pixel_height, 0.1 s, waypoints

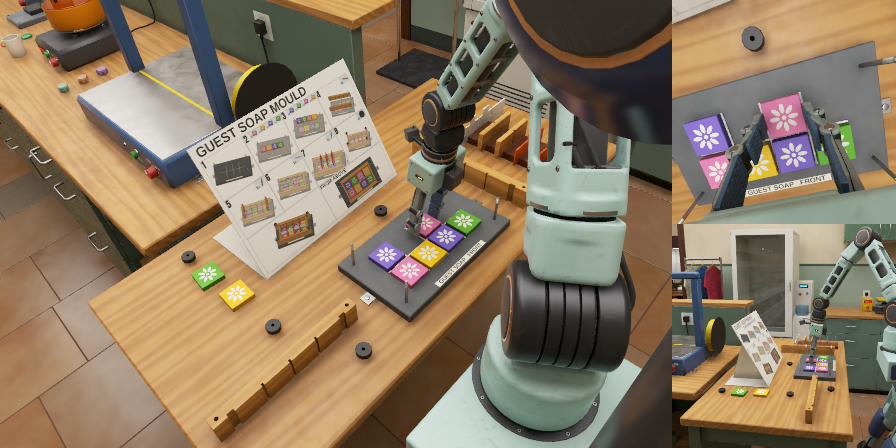R 113 726 731, -10 99 10, 72 0 69, 52. Base. Camera 774, -7 70 71, 100 10 0

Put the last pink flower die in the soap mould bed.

R424217049501499500510 B500500500
